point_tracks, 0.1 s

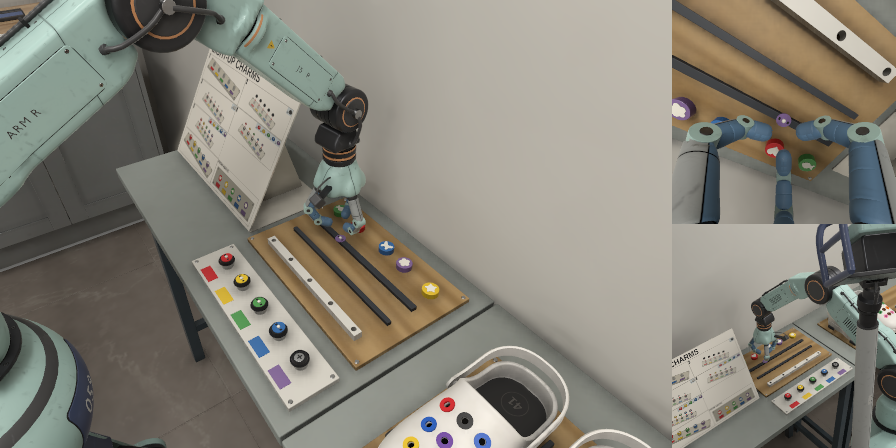R 9 0 948, 2 78 63, -57 -51 65, 30, tips 0 -23 132, 20 11 133, -20 11 132. Base. Camera 640, -2 -78 -63
0: (338.6, 171.7, 0.873)
1: (346.7, 229.7, 0.932)
2: (332.3, 216.9, 0.964)
3: (0.000, -0.023, 0.132)
4: (0.020, 0.011, 0.133)
5: (-0.020, 0.011, 0.132)
base: (0.000, 0.000, 0.000)

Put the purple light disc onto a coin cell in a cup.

0: (338.6, 172.6, 0.874)
1: (346.7, 230.4, 0.934)
2: (332.4, 217.7, 0.966)
4: (0.021, 0.011, 0.133)
